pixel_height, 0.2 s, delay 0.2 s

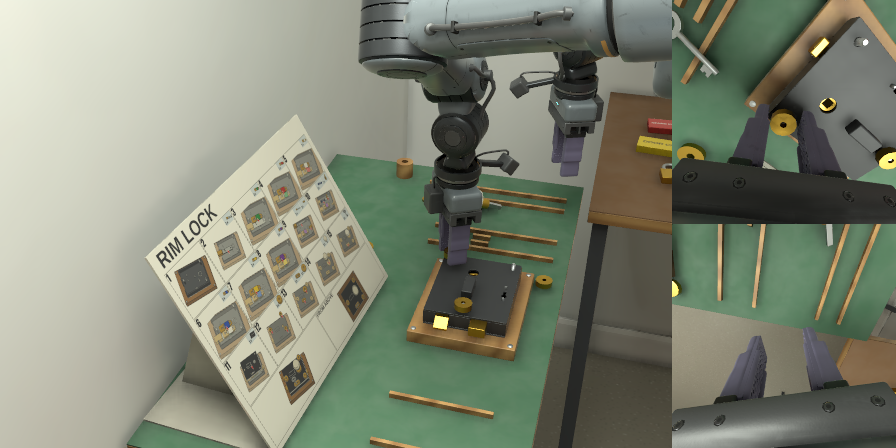R 370 694 1335, 0 100 0, -7 0 100, 40. L 169 761 1176, 0 100 0, 21 0 -98, 32. Base. Camera 826, -1 52 86, 100 2 0

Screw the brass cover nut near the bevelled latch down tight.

R564161132 L451249064500391500500 B500500500
